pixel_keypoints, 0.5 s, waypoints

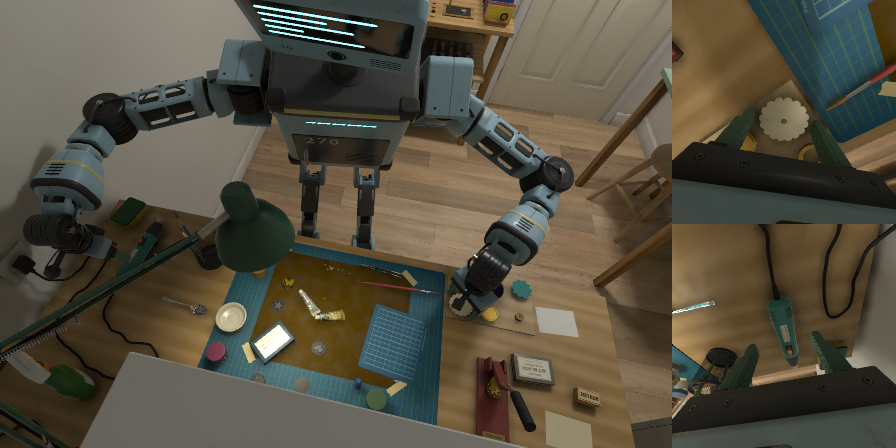R -585 79 985, 4 32 95, -97 -23 11, 74. L 347 219 1040, -3 56 83, -49 -73 47, 77. Base. Camera 1760, 3 -56 -83

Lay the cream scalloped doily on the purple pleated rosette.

R245525500 L639589500614597498635637502
